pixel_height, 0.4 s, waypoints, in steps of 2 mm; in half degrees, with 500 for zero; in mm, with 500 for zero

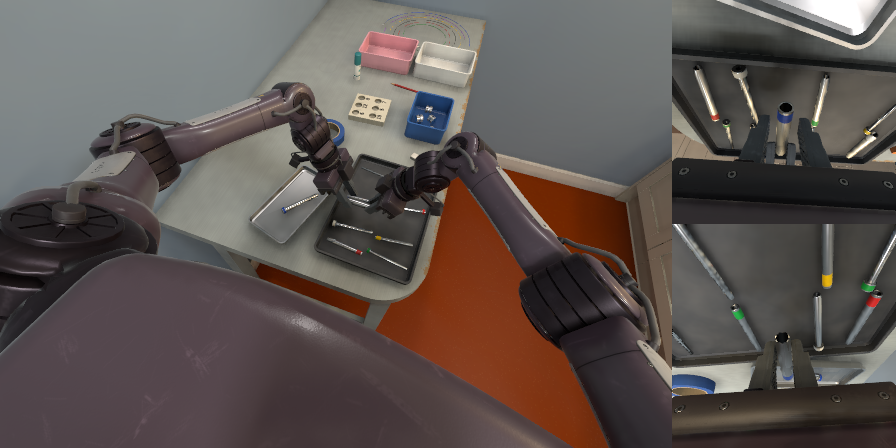R 91 632 423, -47 86 19, -38 0 -92, 15. L 36 628 446, 43 88 -18, 39 0 92, 30. Camera 1520, 0 86 50, 100 0 0

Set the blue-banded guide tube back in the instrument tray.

R371205444500500500485 L350198443501500500500
